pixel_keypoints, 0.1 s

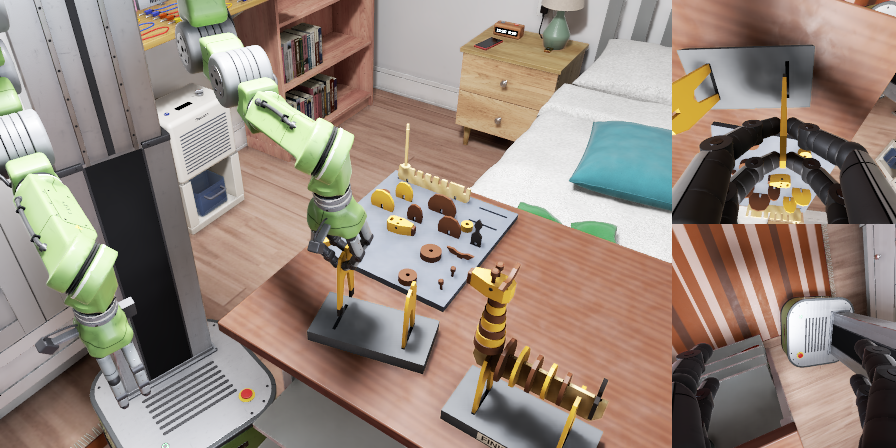R -365 224 970, -12 66 74, -62 -64 46, 126, tips 18 -74 147, 18 74 147, -18 74 147, -18 -74 147. L 15 54 1036, 13 63 77, -91 -24 35, 0, tips 18 7 146, 18 -9 146, -18 -9 146, -18 8 146. Base. Camera 855, -3 -79 -62

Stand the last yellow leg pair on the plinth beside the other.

R265643500299752500260654500t500500500i500500500m500500500r500500501 L494486495498550494505552497t500488495i500517492m500516493r500484492 B500500500
